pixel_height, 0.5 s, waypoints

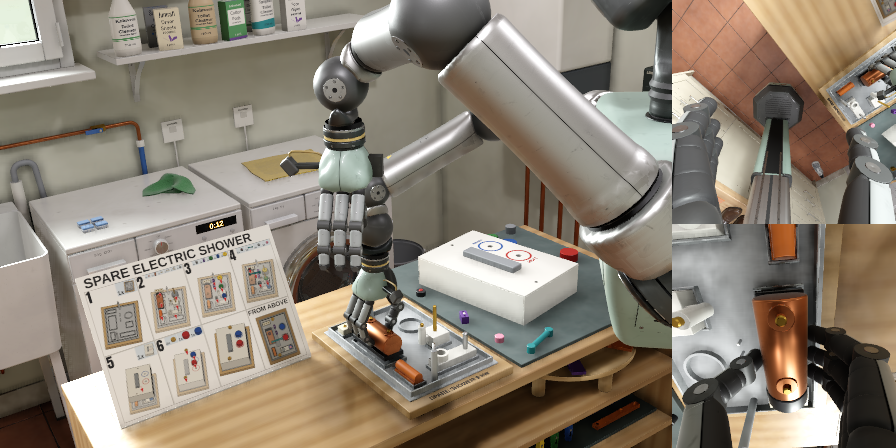R 32 829 1404, -2 100 -1, -85 -2 -52, 41, tips 0 -29 144, 23 29 146, 0 29 146, -23 29 146. L -8 465 1060, 0 100 0, 23 0 97, 126, tips 0 76 145, 23 -74 147, 0 -74 147, -23 -74 147. Base. Camera 903, -2 38 92, 100 6 0

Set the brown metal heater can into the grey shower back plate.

R376332067500499501485t500530488i500482495m500482495r500482495 L350237438500500500500 B500500500
